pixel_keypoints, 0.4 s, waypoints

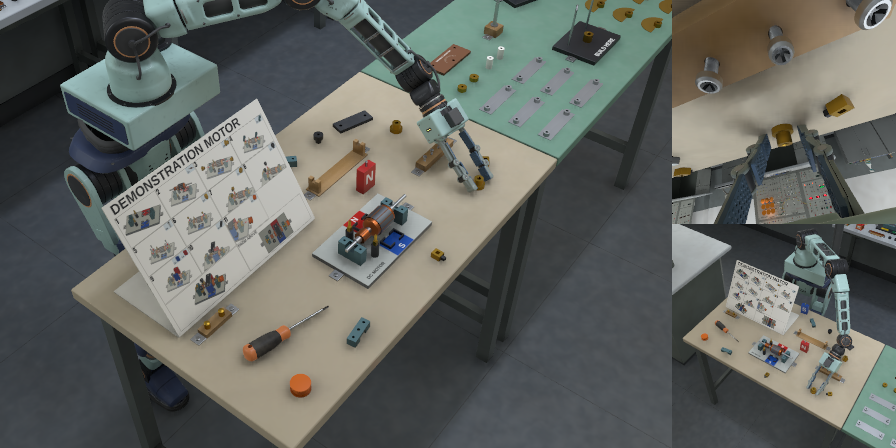R 327 -109 1918, 53 85 6, 72 -49 49, 46. Base. Camera 1301, 0 -71 -71

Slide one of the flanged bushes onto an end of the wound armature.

R612363500636432505643425495 B500500500
